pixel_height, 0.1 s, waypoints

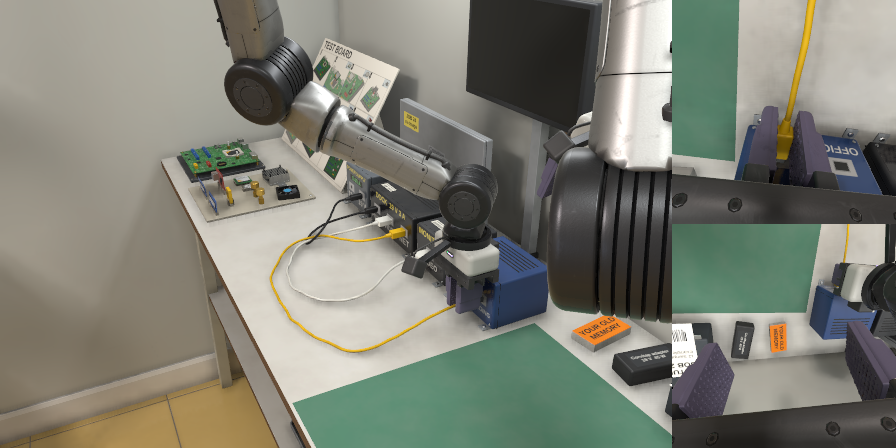R 272 330 657, -23 96 18, -62 -29 73, 94. L 168 555 817, 0 100 0, -40 0 92, 14. Base. Camera 604, -2 45 89, 100 5 0

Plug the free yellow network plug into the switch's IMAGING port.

R589208274500500500500 L476292053502501497486 B500500500
